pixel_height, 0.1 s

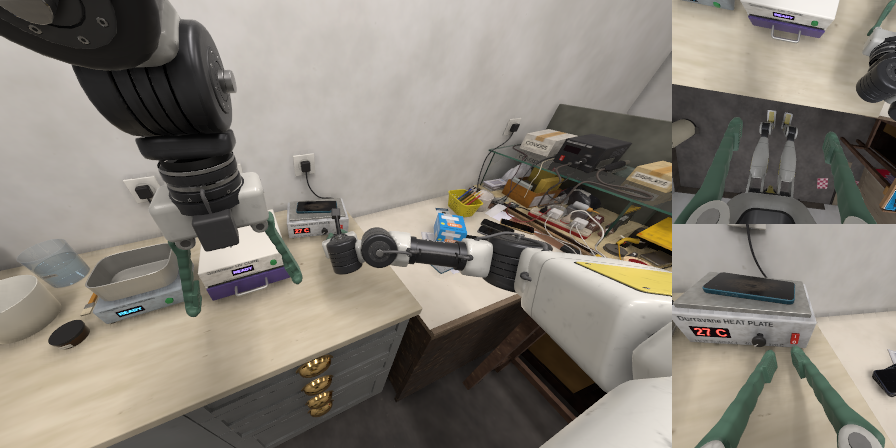R 5 511 587, -6 51 86, 95 -25 21, 23. L -127 269 199, 0 100 0, 93 0 37, 124. Head -22 38. Camera 548, 0 61 79, 100 0 0

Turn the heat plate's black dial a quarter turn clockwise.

R333236037493505490500 L247285279
